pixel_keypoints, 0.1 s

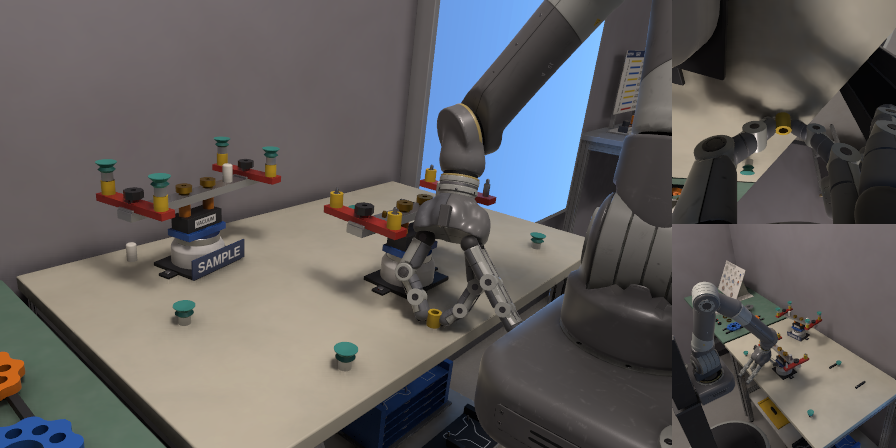R 151 129 840, -19 98 -6, 90 15 -40, 14, tips 0 -21 175, 30 114 166, 0 17 178, -30 114 166. Base. Camera 428, 6 -94 -34

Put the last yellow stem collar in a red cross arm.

R616485502596600498609604505t500508498i500495503m500489495r500495503 B500500500
